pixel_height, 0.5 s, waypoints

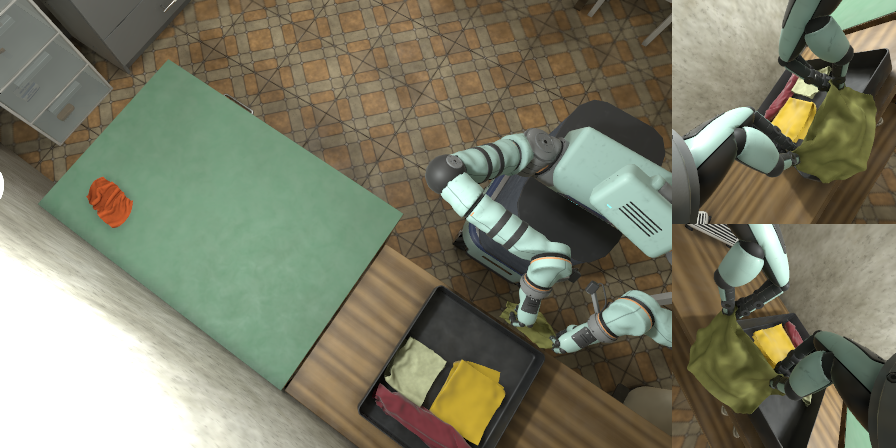R 425 1096 47, -1 100 -6, -27 -6 -96, 0, tips 12 28 103, 17 36 103, 4 36 104. L 509 1097 -9, -4 100 -3, 78 5 62, 0, tips 13 -27 103, 18 -38 104, 4 -35 103. Base. Camera 1245, -1 97 25, 100 1 0

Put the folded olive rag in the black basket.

R512309117501500500500t505530485i496482488m501490494 L548332117500500500501t503469485i496521487m501507495 B500500500
